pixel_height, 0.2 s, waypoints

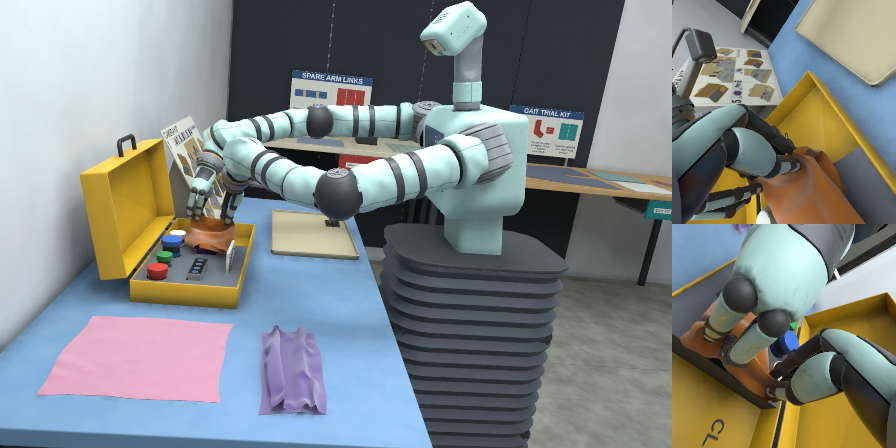R -291 382 1281, -18 98 -1, -13 -3 -99, 0, tips 13 30 105, 19 43 106, 3 42 106. L -216 384 1284, -17 99 -2, 27 3 -96, 0, tips 12 -32 105, 18 -43 106, 3 -42 105. Base. Camera 488, 3 28 96, 99 -11 0

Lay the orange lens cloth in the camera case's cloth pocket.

R196216097500500499500t501518494i498489496m501494497 L228220095500500499500t503482493i498510496m501504498 B500500500
